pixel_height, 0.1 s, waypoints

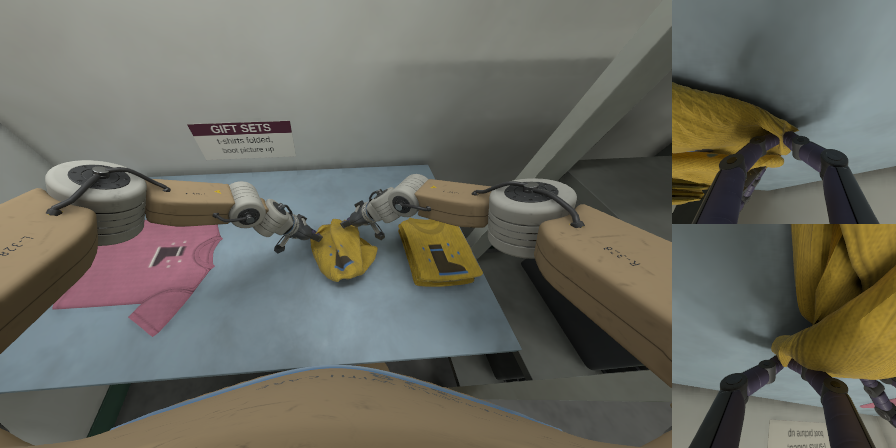R 42 592 472, -36 82 45, -78 0 -63, 0, tips 0 -6 147, 0 10 148. L -69 594 421, 35 84 41, -76 0 65, 0, tips 0 6 147, 0 -11 148. Base. Head 0 52. Camera 618, 0 79 61, 100 0 0

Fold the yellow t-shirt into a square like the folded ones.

R348217047500499499499t500529482i500459472 L312231039499501501501t500473483i500541472 B500500500
